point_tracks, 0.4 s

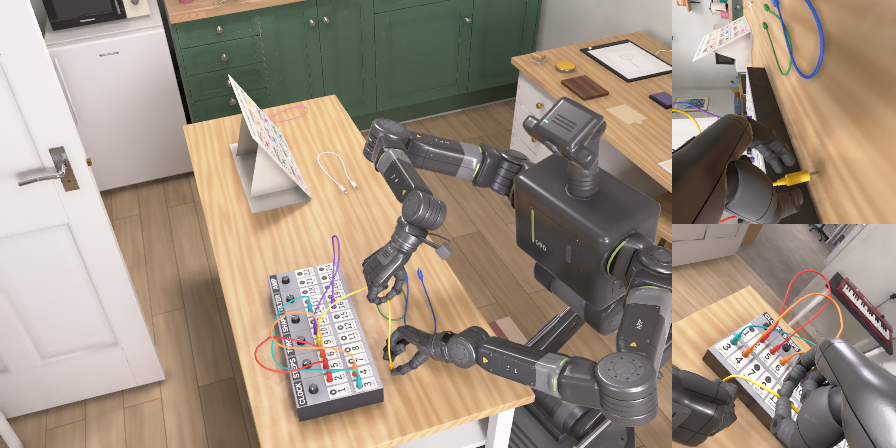R 108 167 1414, 6 77 63, -88 34 -33, 0, tips 18 39 107, 19 52 108, 7 45 62, -10 43 56, -22 42 51. L 129 313 1464, -65 66 38, 23 64 -73, 24, tips 15 -27 124, 23 -66 125, 7 -66 126, -10 -40 66, -22 -39 59. Base. Camera 1213, -6 -77 -63
0: (383.9, 259.2, 1.338)
1: (388.4, 298.1, 1.418)
2: (380.6, 301.6, 1.411)
3: (0.018, 0.039, 0.107)
4: (0.019, 0.052, 0.108)
5: (0.007, 0.045, 0.062)
6: (-0.010, 0.043, 0.056)
7: (-0.022, 0.042, 0.051)
10: (429.8, 330.5, 1.418)
11: (395.0, 370.3, 1.448)
12: (389.3, 354.6, 1.480)
13: (0.015, -0.027, 0.124)
14: (0.023, -0.066, 0.125)
15: (0.007, -0.066, 0.126)
16: (-0.010, -0.040, 0.066)
17: (-0.022, -0.039, 0.059)
base: (0.000, 0.000, 0.000)

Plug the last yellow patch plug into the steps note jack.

0: (383.7, 259.3, 1.338)
1: (388.4, 298.2, 1.418)
2: (380.4, 301.8, 1.411)
3: (0.021, 0.060, 0.092)
4: (0.023, 0.033, 0.093)
5: (0.007, 0.045, 0.063)
6: (-0.011, 0.042, 0.056)
10: (429.5, 330.6, 1.418)
11: (394.2, 369.0, 1.450)
12: (389.4, 355.8, 1.477)
13: (0.015, -0.031, 0.124)
14: (0.023, -0.062, 0.125)
15: (0.007, -0.060, 0.126)
17: (-0.021, -0.039, 0.059)
